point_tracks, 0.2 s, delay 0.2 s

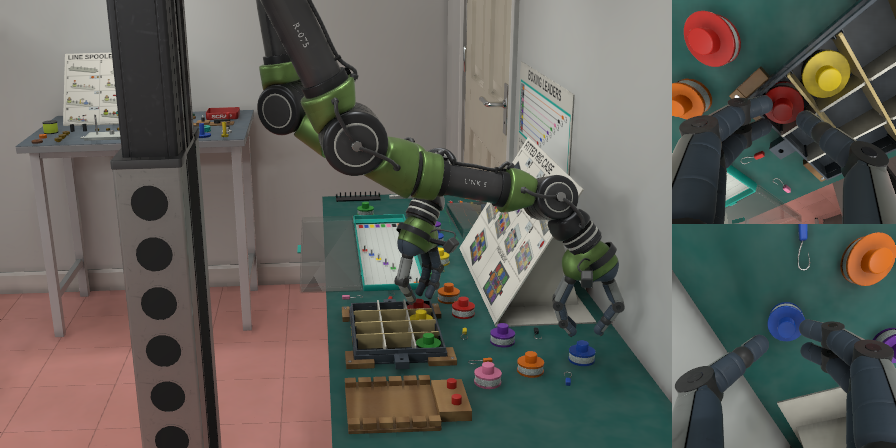R 425 173 1510, 3 95 32, -97 -5 23, 28, tips 0 -23 145, 12 22 147, -12 22 146. L 157 131 1694, 4 94 35, -69 28 -67, 21, tips 0 20 146, 12 -19 147, -12 -18 147. Base. Camera 721, -3 -95 -32
0: (589.1, 258.5, 1.471)
1: (599.2, 325.4, 1.504)
2: (570.2, 323.3, 1.515)
3: (0.000, -0.023, 0.145)
4: (0.012, 0.022, 0.147)
5: (-0.012, 0.022, 0.146)
10: (416.8, 233.0, 1.652)
11: (410.3, 295.1, 1.680)
12: (423.8, 287.9, 1.708)
13: (0.000, 0.020, 0.146)
14: (0.012, -0.019, 0.147)
15: (-0.012, -0.018, 0.147)
base: (0.000, 0.000, 0.000)

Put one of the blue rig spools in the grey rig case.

0: (588.0, 274.1, 1.482)
1: (595.7, 340.0, 1.516)
2: (571.6, 338.2, 1.525)
3: (0.000, -0.018, 0.145)
4: (0.012, 0.017, 0.147)
5: (-0.012, 0.018, 0.146)
10: (424.2, 209.4, 1.718)
11: (418.5, 270.7, 1.740)
12: (429.3, 262.5, 1.778)
13: (0.000, 0.023, 0.146)
14: (0.012, -0.022, 0.147)
15: (-0.012, -0.022, 0.147)
